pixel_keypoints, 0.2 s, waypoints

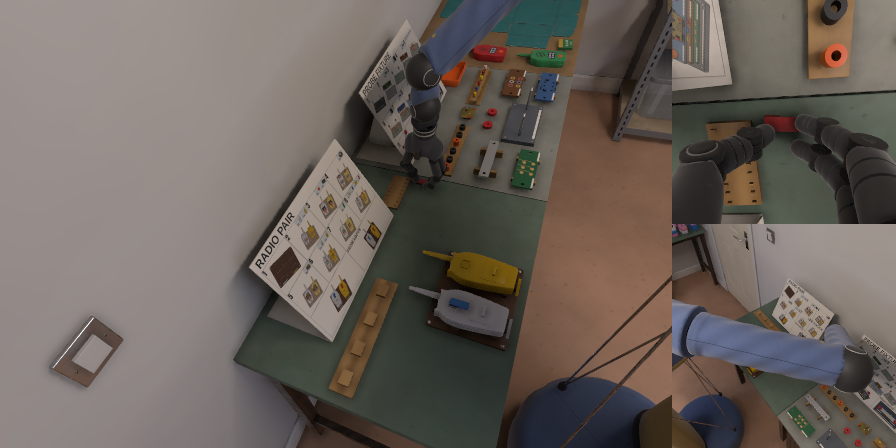R 263 -137 1281, 13 61 78, 84 34 -41, 19, tips 0 -22 177, 15 21 179, -15 19 178. Base. Camera 979, -15 -61 -78

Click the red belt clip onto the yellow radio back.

R586388501581430498589433504t500506497i500495498m500498499 B500500500
